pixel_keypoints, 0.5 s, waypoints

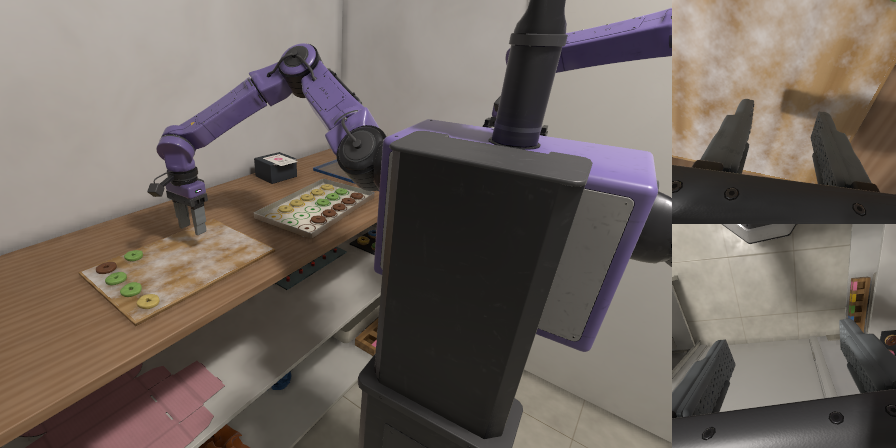R 379 -140 863, -2 89 46, -82 -27 50, 94. L -368 4 997, -1 89 46, -83 -26 49, 53. Base. Camera 534, 2 -89 -46

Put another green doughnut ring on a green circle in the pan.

R682321500 L284458443287518448304532446 B500500500
